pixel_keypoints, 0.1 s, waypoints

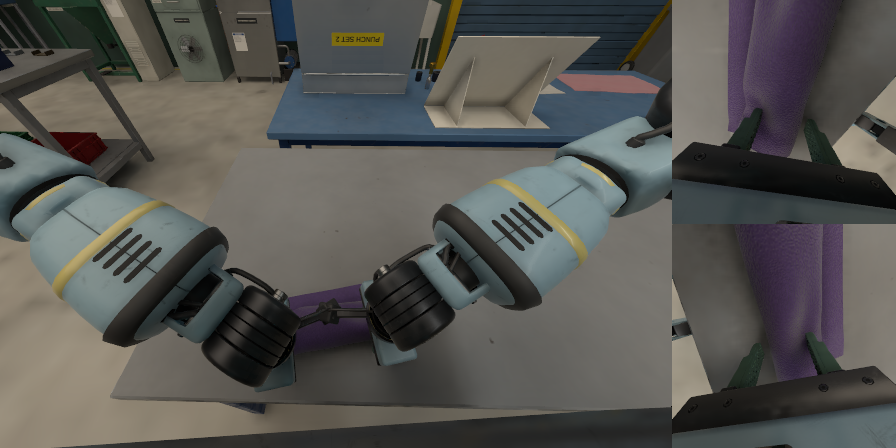R 68 188 437, -4 50 87, -20 -86 48, 59. L -91 209 421, -5 49 87, 18 86 -47, 60. Base. Head -3 48. Camera 477, 0 -67 -74

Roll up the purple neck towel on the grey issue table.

R551639502542688504531620502 L435669507449713507446644502 B500500500 E497500
